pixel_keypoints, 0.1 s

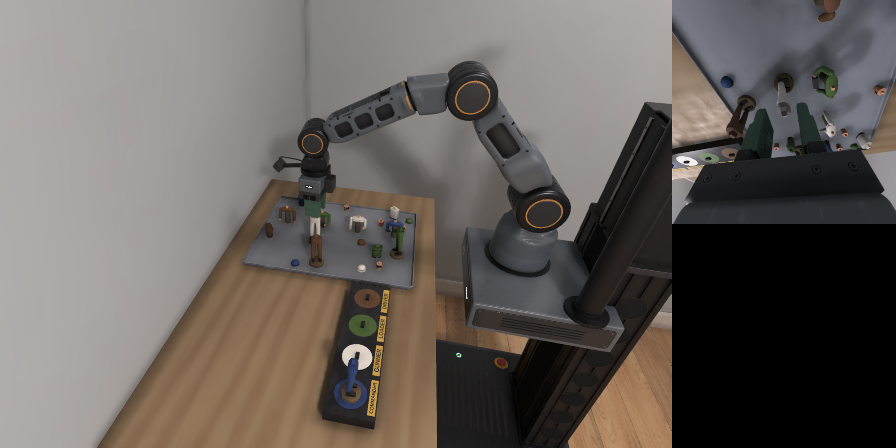R -52 -42 1037, -3 81 58, 26 -56 79, 32. Base. Camera 683, 3 -81 -58

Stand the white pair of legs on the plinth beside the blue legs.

R478415505 B500500500
